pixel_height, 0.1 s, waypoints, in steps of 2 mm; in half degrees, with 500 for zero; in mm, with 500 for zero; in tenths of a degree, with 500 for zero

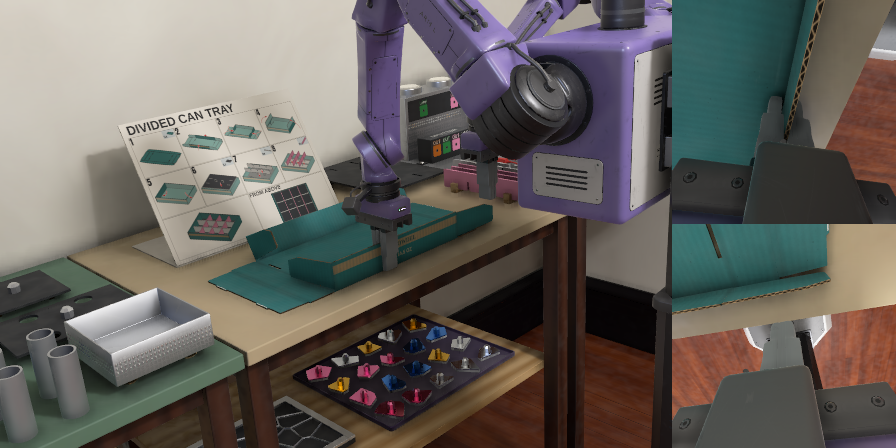R 250 451 1438, -1 100 0, 75 0 67, 0. L 43 520 1299, 0 100 0, 66 0 -75, 7. Base. Camera 1335, -3 32 95, 100 9 0

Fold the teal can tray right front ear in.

R486199433500500500501 L385264404500500500497 B500500499
